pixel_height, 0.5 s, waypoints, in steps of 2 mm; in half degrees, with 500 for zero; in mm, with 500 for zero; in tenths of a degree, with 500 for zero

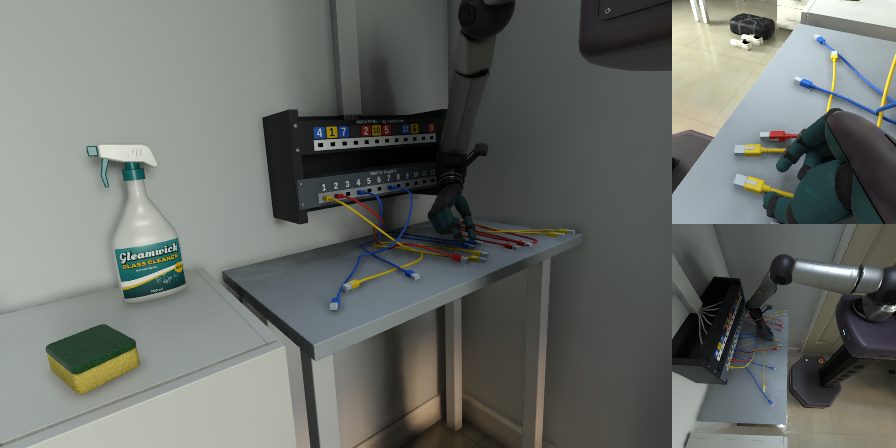R 279 212 782, 31 85 -43, -82 1 -58, 11, tips 15 28 124, 15 65 126, 7 43 74, -10 40 66, -21 39 59. Base. Camera 1031, -2 20 98, 100 8 0

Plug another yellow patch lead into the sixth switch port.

R476246399502495502501t500500500i500501500m500500499r500500500l499500500
